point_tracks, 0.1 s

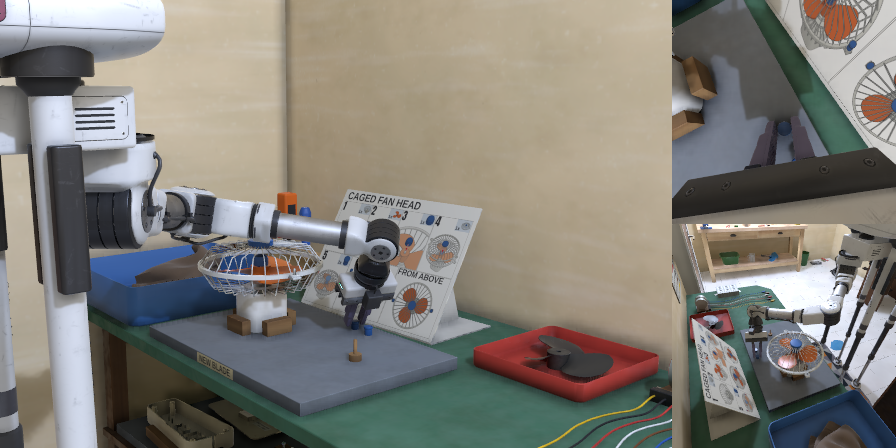R 40 194 1703, -21 73 65, 92 -8 38, 20. Base. Camera 530, 0 -99 -17
0: (368.0, 277.3, 1.625)
1: (345.2, 318.6, 1.695)
2: (363.2, 316.2, 1.711)
base: (0.000, 0.000, 0.000)

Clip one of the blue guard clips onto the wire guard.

0: (368.1, 277.3, 1.625)
1: (349.7, 318.0, 1.699)
2: (358.8, 316.8, 1.707)
